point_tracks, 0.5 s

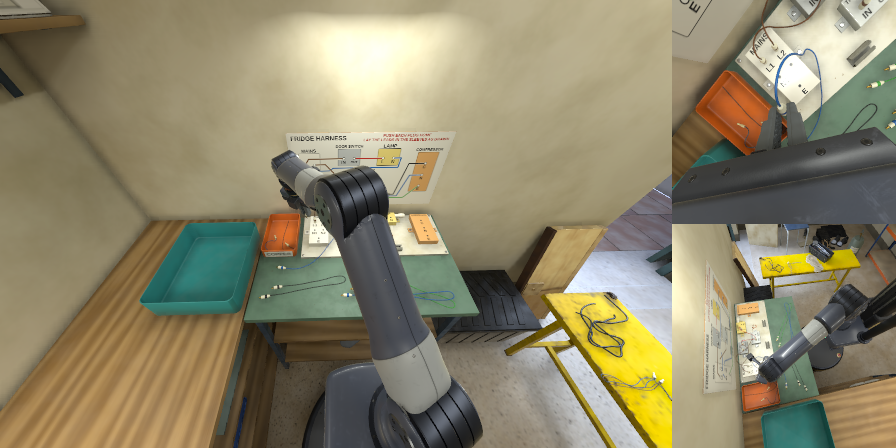R -108 -45 809, 12 52 85, 89 33 -33, 10. Base. Head 0 45. Camera 728, 0 -71 -71
0: (296.1, 189.2, 0.708)
1: (301.5, 209.3, 0.814)
2: (308.5, 211.9, 0.804)
base: (0.000, 0.000, 0.000)
head: (0.000, 0.786)

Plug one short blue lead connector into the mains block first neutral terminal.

0: (306.3, 215.4, 0.760)
1: (308.7, 221.0, 0.879)
2: (313.8, 221.3, 0.878)
head: (-0.003, 0.786)
